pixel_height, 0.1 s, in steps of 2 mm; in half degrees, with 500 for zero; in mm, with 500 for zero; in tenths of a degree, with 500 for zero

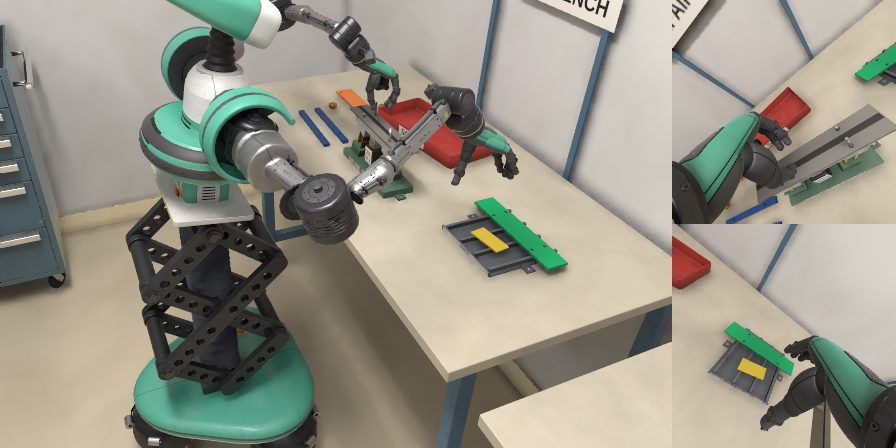R 322 680 1138, 1 100 0, 92 -1 40, 96, tips 15 -12 123, 21 106 124, 4 106 125, -13 107 122, -28 104 102. L 136 692 1506, 0 100 1, -91 1 -41, 27, tips 15 -26 124, 23 -68 126, 6 -68 126, -10 -41 66, -21 -39 60. Base. Camera 1750, 1 58 81, 100 -2 0

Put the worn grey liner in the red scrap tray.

R479174535 L382113519500500500501t500500500i500500500m500500500l501500500 B500500500
